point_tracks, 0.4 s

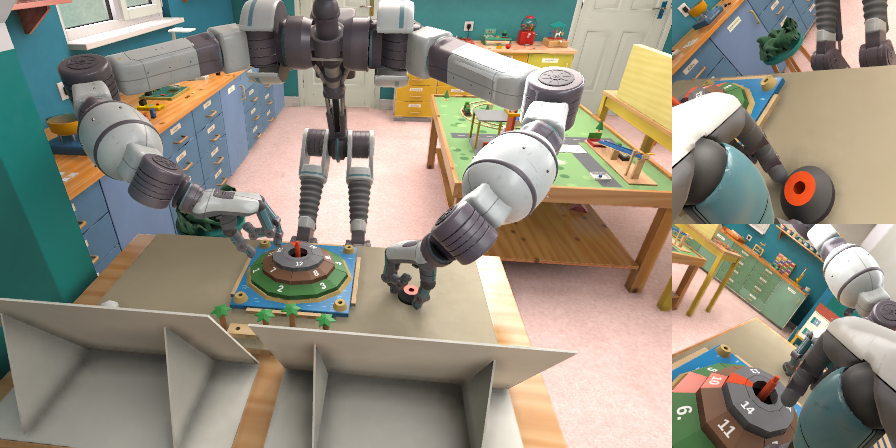R -159 45 941, 36 80 48, 93 -34 -14, 25, tips 22 26 153, 22 90 154, 9 54 86. L 150 149 929, -1 85 53, 67 40 -62, 24, tips 21 -27 153, 22 -89 155, 9 -54 92. Base. Camera 648, 0 -85 -52
0: (235.8, 198.1, 0.884)
1: (252.4, 247.1, 0.944)
2: (271.4, 240.2, 0.938)
3: (0.022, 0.026, 0.153)
4: (0.022, 0.090, 0.154)
5: (0.009, 0.054, 0.086)
10: (410.5, 246.6, 0.866)
11: (412.7, 297.6, 0.915)
12: (396.7, 287.3, 0.943)
13: (0.021, -0.027, 0.153)
14: (0.022, -0.089, 0.155)
15: (0.009, -0.054, 0.092)
base: (0.000, 0.000, 0.000)

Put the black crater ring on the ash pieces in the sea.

0: (200.8, 199.8, 0.883)
1: (207.2, 254.0, 0.927)
2: (223.9, 254.3, 0.905)
3: (0.022, 0.026, 0.154)
4: (0.022, 0.091, 0.154)
5: (0.009, 0.054, 0.092)
10: (434.7, 231.7, 0.912)
11: (435.4, 280.7, 0.963)
12: (419.8, 271.3, 0.990)
13: (0.022, -0.027, 0.153)
